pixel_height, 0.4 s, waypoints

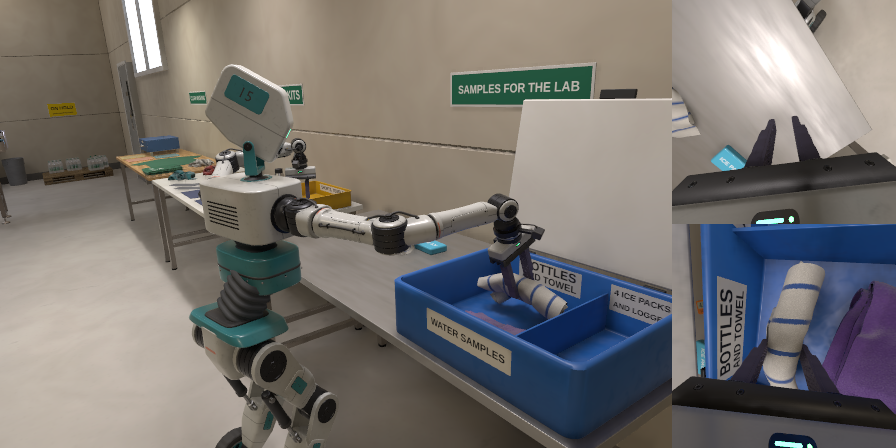R 474 575 1238, 29 94 18, -80 35 -50, 58. L -177 505 2053, 0 100 0, -100 0 -3, 30. Base. Camera 687, -2 28 96, 100 7 0

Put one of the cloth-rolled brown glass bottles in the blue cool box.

R521288105500500500490 L302204182 B500500500
